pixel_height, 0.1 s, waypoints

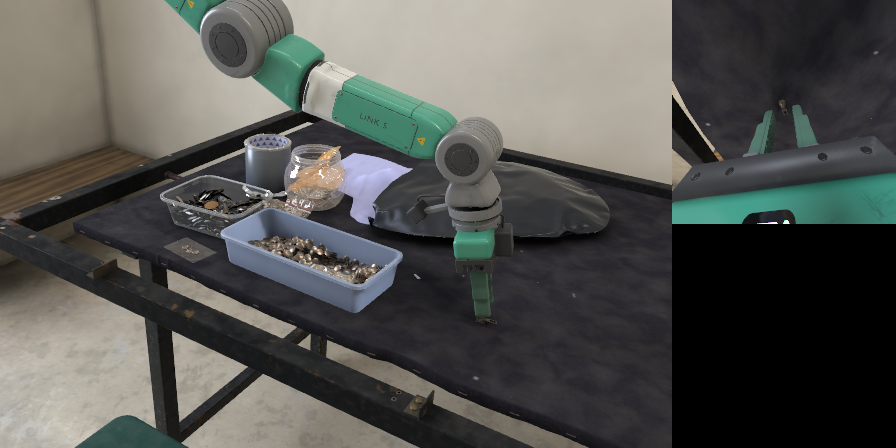R 229 494 782, 21 98 -6, 31 0 95, 25. Base. Camera 528, 2 44 90, 100 -4 0

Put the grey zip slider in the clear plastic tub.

R481311015500500500500 B499500500
